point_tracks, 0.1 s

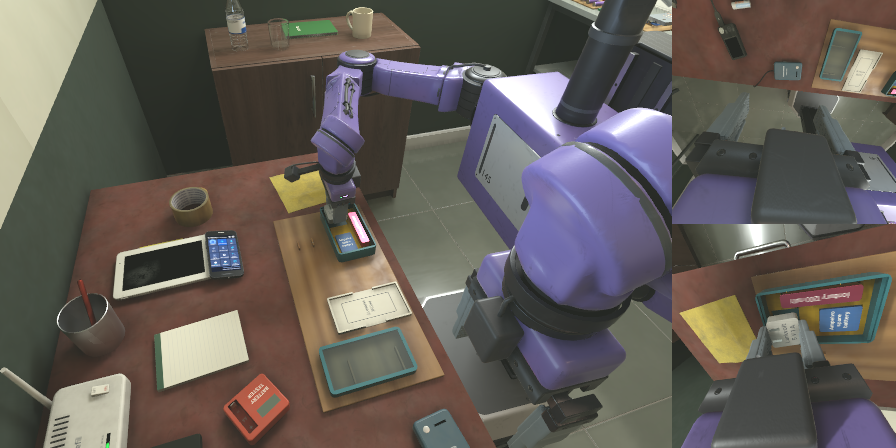R 0 -34 868, -1 54 84, 30 81 -51, 41. L 143 136 350, -1 71 71, -23 -69 69, 94. Base. Camera 643, 1 -71 -71
0: (335.9, 172.6, 0.767)
1: (331.1, 196.9, 0.884)
2: (339.3, 218.5, 0.853)
10: (548.2, 299.5, 0.265)
11: (466.1, 320.9, 0.389)
12: (532.2, 444.9, 0.311)
base: (0.000, 0.000, 0.000)

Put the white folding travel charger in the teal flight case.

0: (334.4, 177.2, 0.775)
1: (331.8, 202.2, 0.889)
2: (338.5, 220.0, 0.864)
10: (548.7, 299.7, 0.265)
11: (466.4, 321.0, 0.389)
12: (532.6, 445.1, 0.311)
